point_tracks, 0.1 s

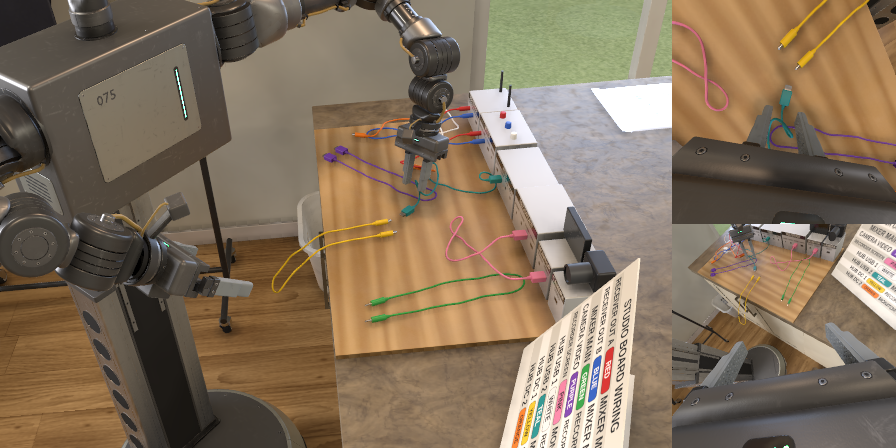R -171 65 1021, 54 16 82, 73 39 -56, 110. L 177 -95 1628, -11 88 47, -72 -40 57, 33. Base. Camera 1028, -6 -79 -62
0: (149.5, 259.2, 0.923)
1: (185.4, 250.2, 1.058)
2: (244.5, 289.2, 0.985)
10: (422.7, 130.8, 1.572)
11: (404.6, 176.7, 1.643)
12: (423.0, 185.2, 1.613)
base: (0.000, 0.000, 0.000)

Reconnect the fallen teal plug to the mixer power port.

0: (149.3, 259.1, 0.923)
1: (185.2, 250.1, 1.058)
2: (244.4, 289.1, 0.985)
10: (416.3, 140.2, 1.580)
11: (399.1, 186.8, 1.646)
12: (419.3, 193.8, 1.621)
